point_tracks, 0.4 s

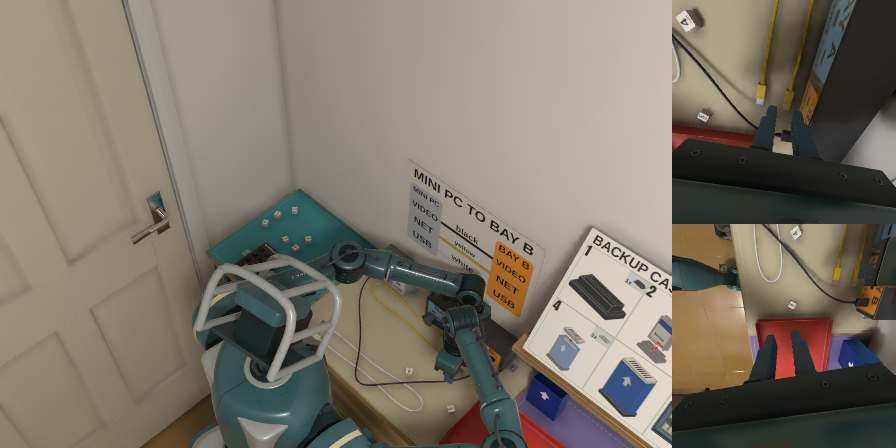R 266 343 1690, 2 67 74, 56 -62 55, 20. L 339 306 1892, 9 72 69, 76 -50 42, 20. Base. Camera 2500, -3 -67 -75
0: (456.4, 343.9, 1.602)
1: (447.0, 379.1, 1.680)
2: (455.3, 366.4, 1.701)
10: (468.8, 312.5, 1.809)
11: (472.3, 337.7, 1.900)
12: (461.7, 346.6, 1.883)
base: (0.000, 0.000, 0.000)

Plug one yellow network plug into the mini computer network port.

0: (456.4, 343.9, 1.602)
1: (447.1, 379.1, 1.680)
2: (455.4, 366.4, 1.702)
10: (468.1, 324.2, 1.850)
11: (471.5, 348.3, 1.941)
12: (461.1, 357.1, 1.924)
